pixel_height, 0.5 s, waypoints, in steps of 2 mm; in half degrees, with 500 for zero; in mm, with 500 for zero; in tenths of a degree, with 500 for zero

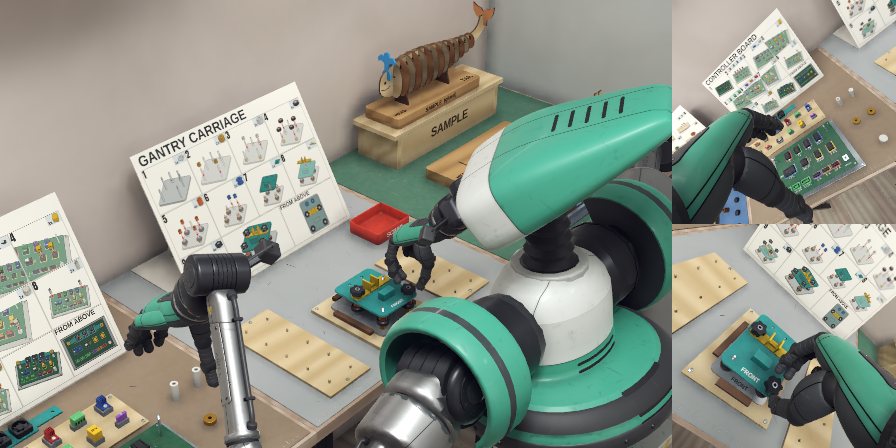R 118 1141 1623, 1 100 0, -80 1 60, 27, tips 15 26 124, 23 68 126, 7 68 125, -10 40 66, -21 39 60. L -215 948 1169, 0 100 0, 73 0 -68, 96, tips 15 12 123, 21 -106 124, 4 -106 125, -13 -107 122, -28 -104 102. Base. Camera 2065, -1 53 85, 100 1 0

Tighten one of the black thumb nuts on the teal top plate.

R408284456500501500501t500500500i500500500m499501500r500500500l500500500 L181358558 B500500500
